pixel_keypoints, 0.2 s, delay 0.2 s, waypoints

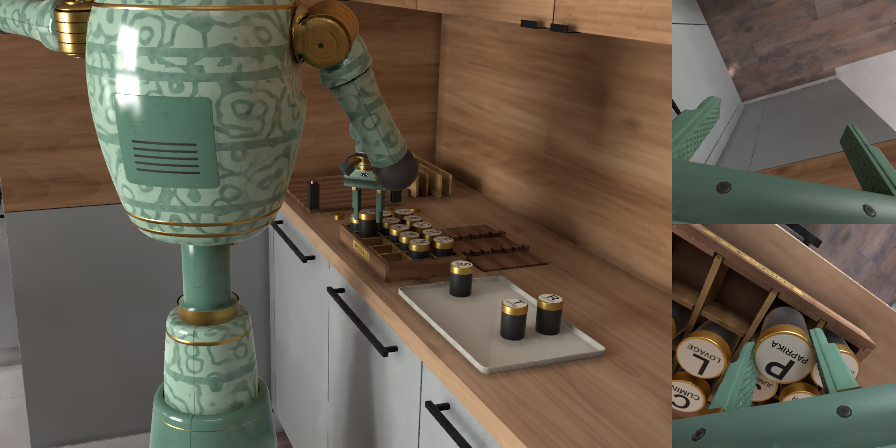R 78 -19 2013, 0 96 29, -90 -13 43, 47. L -533 -333 2078, -1 95 30, -98 -7 19, 110. Base. Camera 674, 1 -95 -30

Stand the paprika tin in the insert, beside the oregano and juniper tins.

R532430503543505505520500503 L283226500 B500500500
